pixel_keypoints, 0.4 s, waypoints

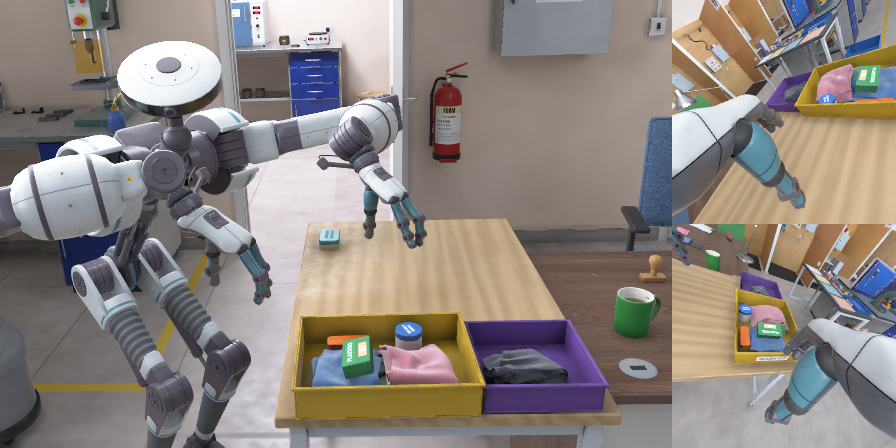R -190 117 1275, 9 89 45, 85 17 -50, 100, tips 21 -2 153, 30 118 155, 6 119 155. L 127 28 1529, 13 95 28, -69 -12 72, 119, tips 21 12 152, 30 -128 154, 6 -129 155. Base. Camera 757, -3 -93 -37

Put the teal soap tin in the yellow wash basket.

R392507500378578501427598499t500499500i500500500m500500500 L539410599531471600554487591t500500500m500500500 B500500500
